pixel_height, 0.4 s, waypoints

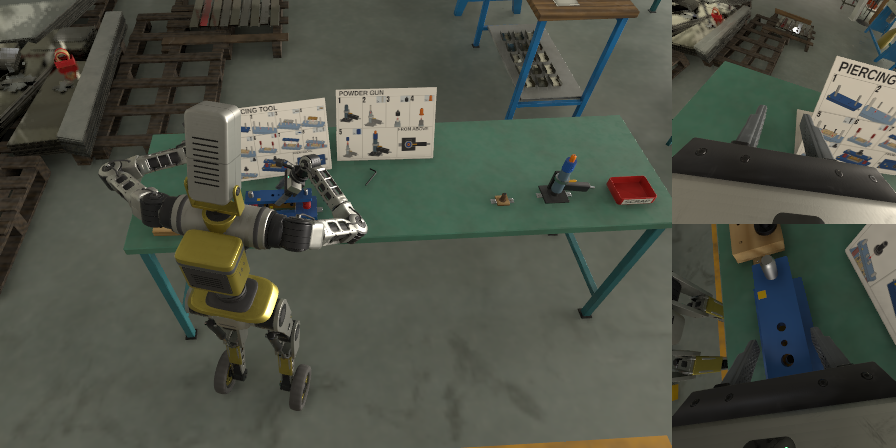R -231 1415 1243, -62 79 -3, -5 -1 100, 72. L -523 1272 1392, -15 53 84, 98 0 17, 48. Base. Camera 1518, -1 79 61, 100 1 0

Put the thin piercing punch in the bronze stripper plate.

R277184151501504502500 L201140247
